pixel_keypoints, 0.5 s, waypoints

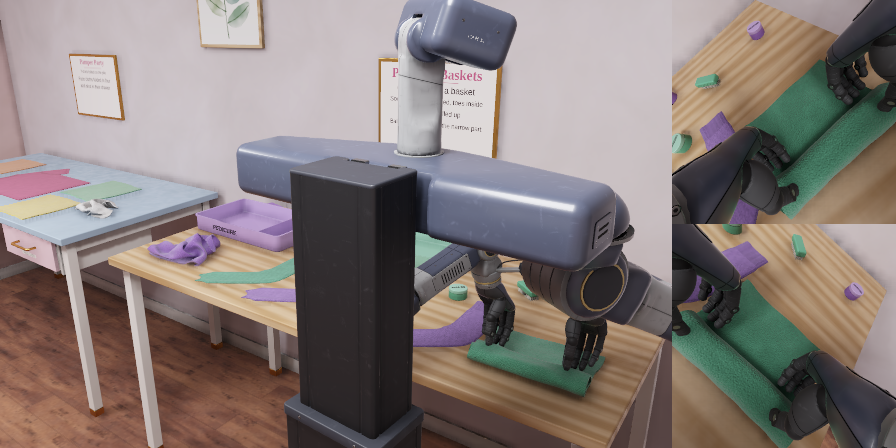R 492 294 1293, -26 97 0, 42 11 90, 32, tips 15 23 124, 21 71 125, 4 70 125, -12 68 122, -28 71 109. L 361 263 1387, -20 98 -3, -68 -16 -71, 31, tips 15 -24 124, 21 -70 126, 4 -69 125, -13 -69 121, -28 -69 109. Base. Camera 751, -2 -95 -32

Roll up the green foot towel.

R743619496729704497730698501t500500500i500499500m500501500r500503500l500502500 L667591497651667497664668500t500501500i500500500m500499500r500499500l500497500 B500500500
